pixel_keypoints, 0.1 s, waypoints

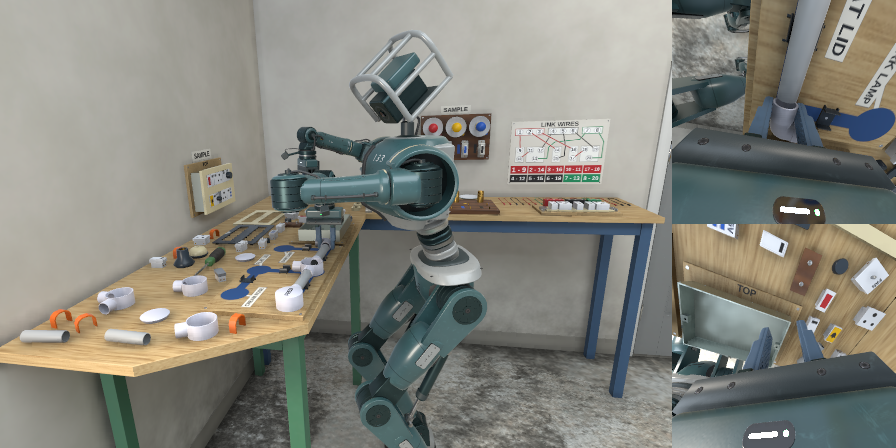R -111 -131 1542, -1 97 24, -37 -23 90, 36. L -31 67 1266, 4 96 26, -98 -1 19, 31. Base. Camera 1277, -4 -96 -26

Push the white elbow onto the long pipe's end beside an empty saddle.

R470402500 L488476498487531496492531501 B500500500
